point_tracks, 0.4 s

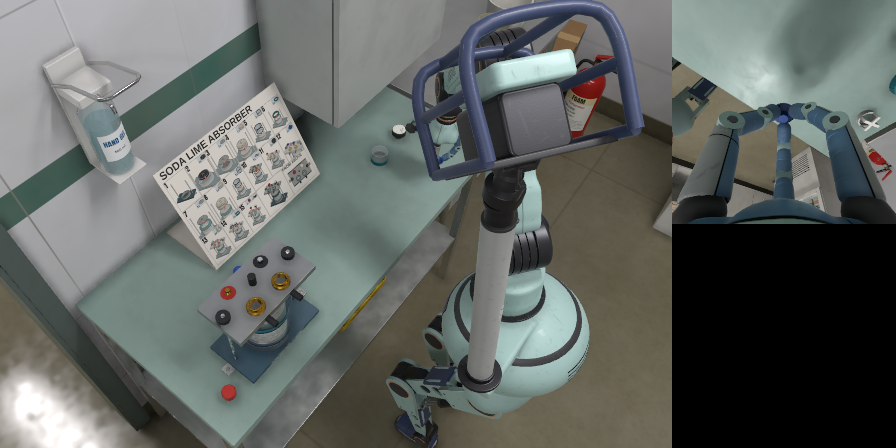R 285 -187 1620, 1 59 81, 46 -72 52, 15, tips 0 -14 147, 13 8 147, -15 9 146. Base. Camera 1283, 0 -60 -80
0: (443.6, 124.6, 1.523)
1: (435.0, 159.9, 1.611)
2: (439.7, 151.7, 1.629)
3: (0.000, -0.014, 0.147)
4: (0.013, 0.008, 0.147)
5: (-0.015, 0.009, 0.146)
base: (0.000, 0.000, 0.000)

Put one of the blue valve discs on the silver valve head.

0: (423.8, 136.5, 1.456)
1: (417.1, 171.1, 1.547)
2: (419.7, 166.0, 1.558)
3: (0.000, -0.005, 0.142)
4: (0.002, 0.001, 0.140)
5: (-0.003, 0.002, 0.140)
